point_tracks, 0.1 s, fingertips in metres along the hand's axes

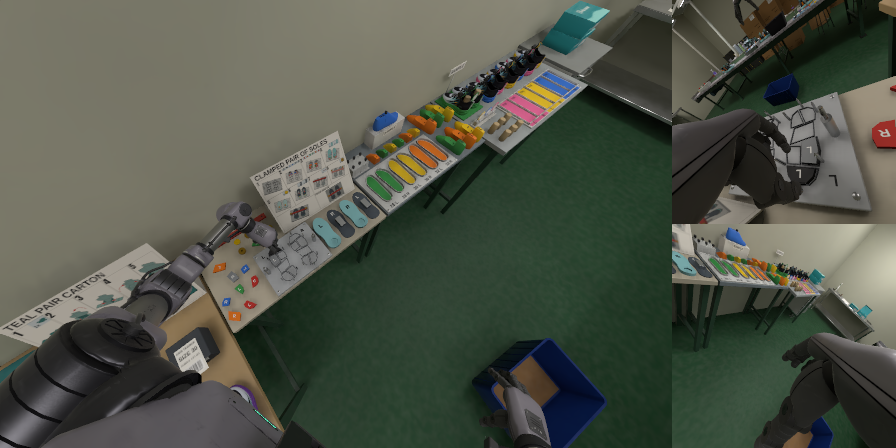R 389 436 564, 0 44 90, 53 -76 37, 96, tips 15 -12 123, 26 105 124, 5 106 125, -16 106 122, -40 102 103. L -277 97 933, 0 42 91, -92 -36 16, 25, tips 15 -19 124, 23 -74 126, 5 -44 74, -11 -40 66, -27 -38 59. Base. Head 32 64. Camera 957, 0 -44 -90
0: (526.1, 411.1, 0.456)
1: (483.0, 421.3, 0.542)
2: (495.5, 372.7, 0.585)
3 thumb: (0.015, -0.012, 0.123)
4 index: (0.026, 0.105, 0.124)
5 middle: (0.005, 0.106, 0.125)
6 ring: (-0.016, 0.106, 0.122)
7 little: (-0.040, 0.102, 0.103)
10: (259.7, 235.6, 0.825)
11: (263.8, 244.4, 0.937)
12: (273.1, 248.3, 0.930)
13 thumb: (0.015, -0.019, 0.124)
14 index: (0.023, -0.074, 0.126)
15 middle: (0.005, -0.044, 0.074)
16 ring: (-0.011, -0.040, 0.066)
17 little: (-0.027, -0.038, 0.059)
base: (0.000, 0.000, 0.000)
head: (0.557, 1.116)

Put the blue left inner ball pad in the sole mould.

0: (526.0, 411.3, 0.456)
1: (483.0, 421.5, 0.542)
2: (495.5, 372.9, 0.585)
10: (254.3, 238.9, 0.819)
11: (258.6, 248.9, 0.929)
12: (269.4, 248.7, 0.929)
16 ring: (-0.011, -0.041, 0.065)
17 little: (-0.027, -0.037, 0.059)
